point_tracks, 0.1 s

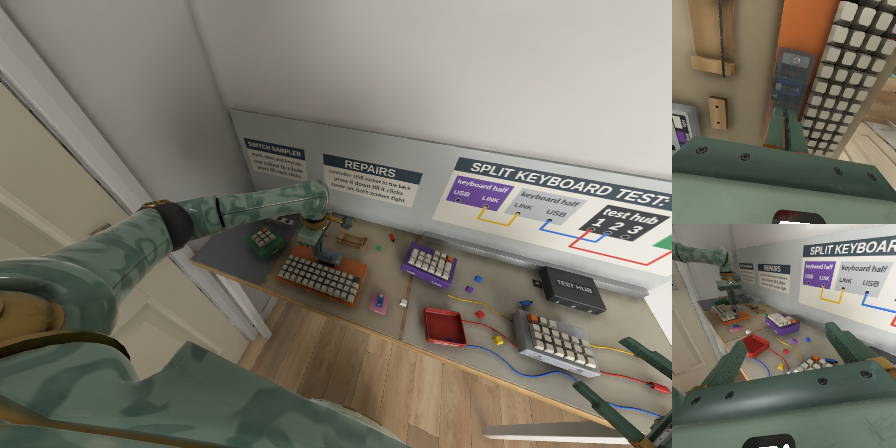R 452 237 370, -48 -57 66, 84 -52 15, 110. L -55 77 675, 0 68 73, -38 68 -63, 5. Base. Head 21 47. Camera 598, 0 -68 -73
0: (727.6, 459.2, 0.290)
1: (582.0, 391.5, 0.360)
2: (633.4, 342.9, 0.380)
10: (314.0, 221.2, 0.587)
11: (314.8, 251.7, 0.667)
12: (318.4, 245.4, 0.683)
base: (0.000, 0.000, 0.000)
head: (0.363, 0.821)

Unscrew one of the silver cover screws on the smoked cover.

0: (727.6, 459.2, 0.290)
1: (581.9, 391.5, 0.360)
2: (633.3, 342.9, 0.380)
10: (313.8, 221.1, 0.588)
11: (311.2, 252.3, 0.666)
12: (321.3, 244.9, 0.685)
head: (0.362, 0.821)
